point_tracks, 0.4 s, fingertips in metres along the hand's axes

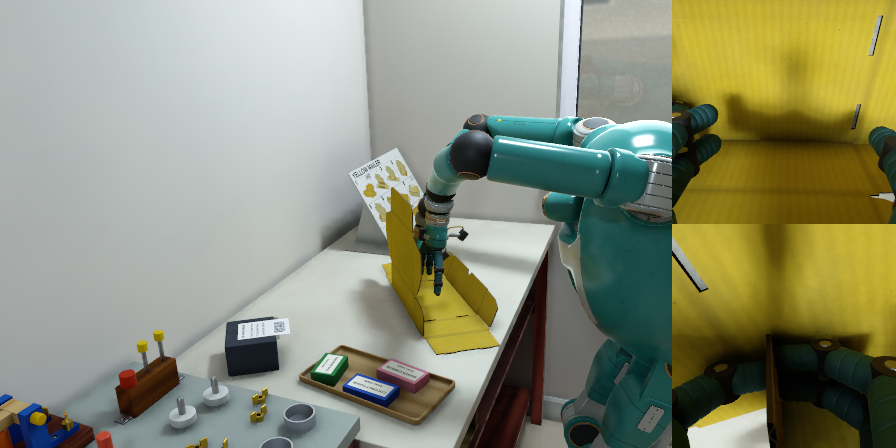R 202 175 1680, -24 93 27, -16 23 -96, 0, tips 0 -14 126, 12 2 125, -12 2 128. L 241 137 1527, -6 95 31, 10 31 -94, 106, tips 0 70 146, 12 -53 147, -12 -53 147. Base. Camera 693, -7 -95 -30
0: (418.8, 245.7, 1.648)
1: (407.3, 284.1, 1.690)
2: (407.0, 286.5, 1.670)
3 thumb: (0.000, -0.014, 0.126)
4 index: (0.012, 0.002, 0.125)
5 middle: (-0.012, 0.002, 0.128)
10: (434.7, 232.3, 1.490)
11: (435.9, 287.0, 1.468)
12: (423.5, 267.3, 1.587)
13 thumb: (0.000, 0.070, 0.146)
14 index: (0.012, -0.053, 0.147)
15 middle: (-0.012, -0.053, 0.147)
base: (0.000, 0.000, 0.000)

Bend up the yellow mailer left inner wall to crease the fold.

0: (418.0, 251.9, 1.656)
1: (406.8, 290.1, 1.697)
2: (406.5, 292.5, 1.678)
3 thumb: (0.000, -0.002, 0.121)
4 index: (0.012, -0.008, 0.123)
5 middle: (-0.012, -0.007, 0.123)
10: (435.3, 202.1, 1.438)
11: (430.5, 256.6, 1.422)
12: (419.6, 241.3, 1.524)
13 thumb: (0.000, 0.071, 0.146)
14 index: (0.012, -0.033, 0.131)
15 middle: (-0.012, -0.032, 0.131)
